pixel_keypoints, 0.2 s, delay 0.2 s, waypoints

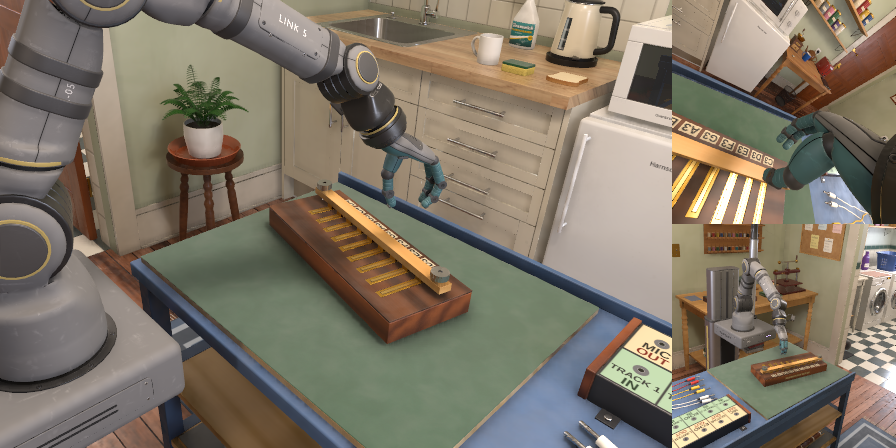R 106 -36 834, -5 87 49, 98 -6 20, 37, tips 12 14 104, 20 64 105, 6 64 105. Base. Camera 540, 5 -87 -49

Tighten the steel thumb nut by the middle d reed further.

R561329542538449526567435551t500500500i500500500m501500500 B500500500
